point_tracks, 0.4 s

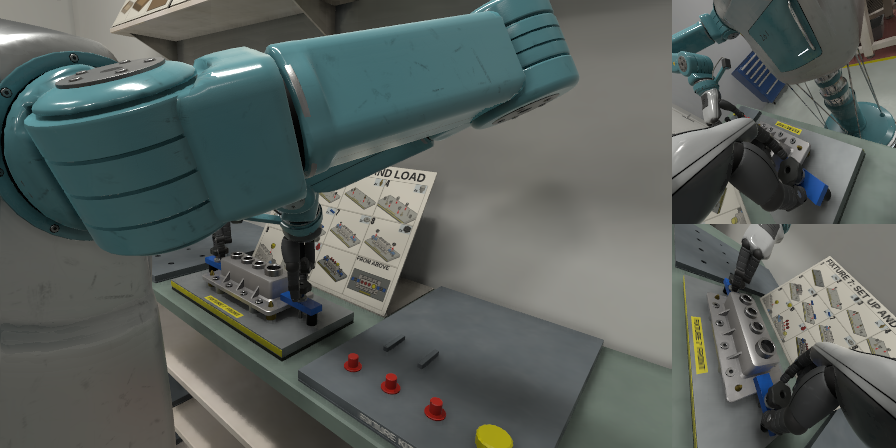R -62 105 662, -3 97 25, 14 -24 96, 29, tips 15 16 125, 15 77 126, 6 44 74. L -249 52 827, -4 97 25, -41 -25 88, 29, tips 15 -16 124, 15 -78 126, 6 -44 74. Base. Camera 355, 4 -97 -25
0: (299.0, 215.9, 0.632)
1: (295.0, 290.1, 0.638)
2: (301.7, 278.8, 0.686)
3: (0.015, 0.016, 0.125)
4: (0.015, 0.077, 0.126)
5: (0.006, 0.044, 0.074)
10: (216.1, 191.9, 0.796)
11: (216.6, 243.9, 0.848)
12: (220.1, 250.9, 0.805)
13: (0.015, -0.016, 0.124)
14: (0.015, -0.078, 0.126)
15: (0.006, -0.044, 0.074)
base: (0.000, 0.000, 0.000)

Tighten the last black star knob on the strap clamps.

0: (299.9, 216.1, 0.631)
1: (305.0, 289.9, 0.641)
2: (292.9, 279.4, 0.681)
10: (215.5, 191.8, 0.796)
11: (210.0, 245.3, 0.838)
12: (226.4, 249.5, 0.814)
15: (0.006, -0.043, 0.073)
